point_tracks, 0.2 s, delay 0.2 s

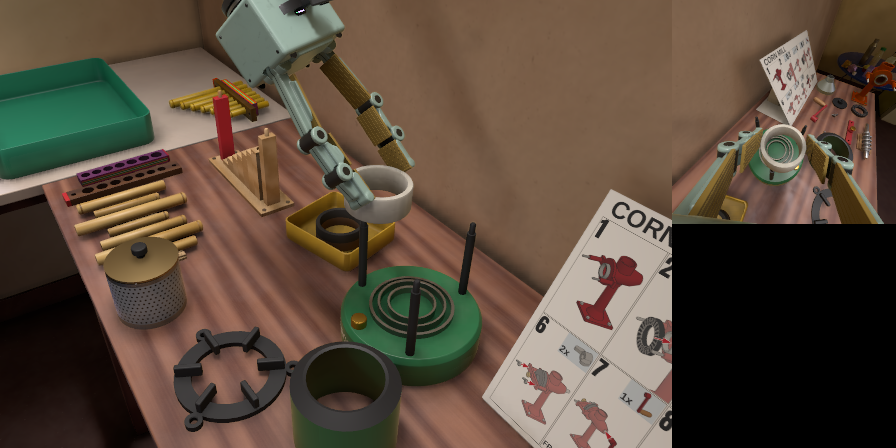R 48 -64 717, 56 82 9, -57 47 -67, 83. Camera 1397, 0 -82 -58
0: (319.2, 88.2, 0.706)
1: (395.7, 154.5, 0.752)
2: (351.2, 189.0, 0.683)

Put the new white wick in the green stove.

0: (360.3, 113.2, 0.704)
1: (435.1, 179.1, 0.743)
2: (394.7, 213.6, 0.681)
